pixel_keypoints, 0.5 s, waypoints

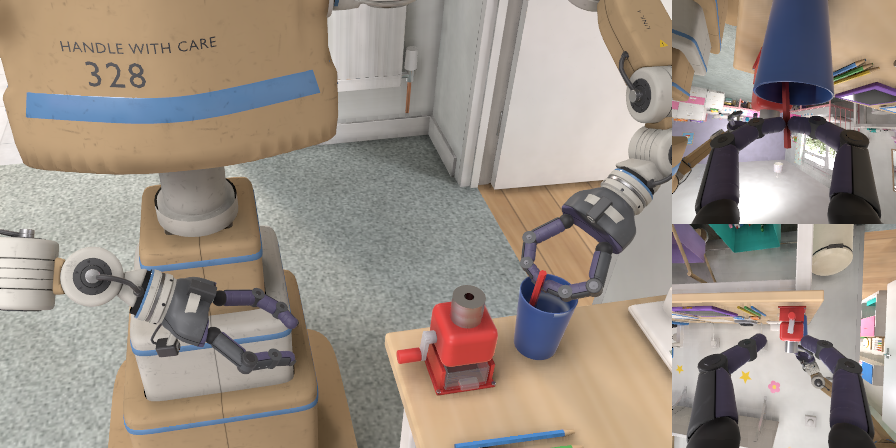R -62 139 845, 90 34 29, -1 -64 77, 40, tips 0 -29 146, 0 28 147. L 253 78 875, -69 72 1, 61 59 -52, 2, tips 0 12 130, 0 -6 131. Camera 737, 0 -77 -63

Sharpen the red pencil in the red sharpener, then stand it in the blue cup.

R355624500447699498449639502t500500500i500500500 L763488501708603498688580504t500506500i500494500
